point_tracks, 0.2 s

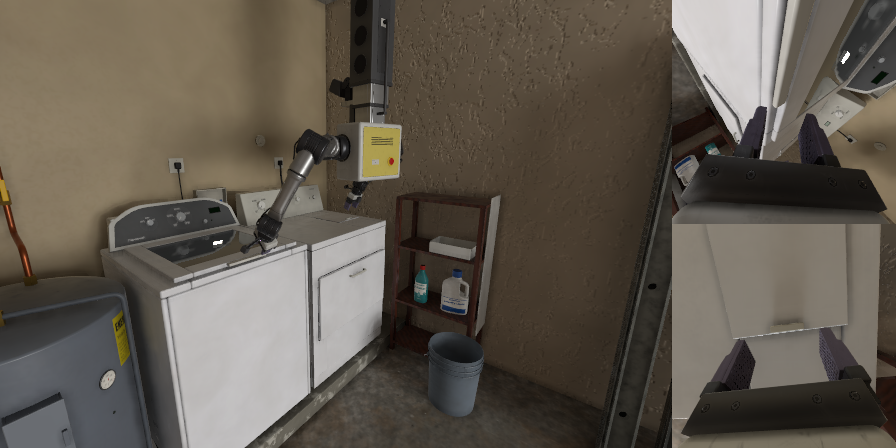R 99 -118 2079, -32 82 47, 62 -19 76, 80. L -302 92 1271, -34 48 81, -53 -81 26, 42. Base. Camera 1465, 0 -97 -24
0: (356.0, 190.0, 2.022)
1: (345.3, 206.6, 2.041)
2: (353.9, 204.4, 2.117)
10: (266.4, 231.8, 1.174)
11: (258.3, 239.1, 1.279)
12: (265.3, 251.4, 1.263)
base: (0.000, 0.000, 0.000)

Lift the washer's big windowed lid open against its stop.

0: (355.8, 192.1, 2.025)
1: (344.9, 208.6, 2.044)
2: (353.8, 206.4, 2.119)
10: (265.1, 236.8, 1.164)
11: (257.0, 243.8, 1.268)
12: (264.1, 256.3, 1.252)
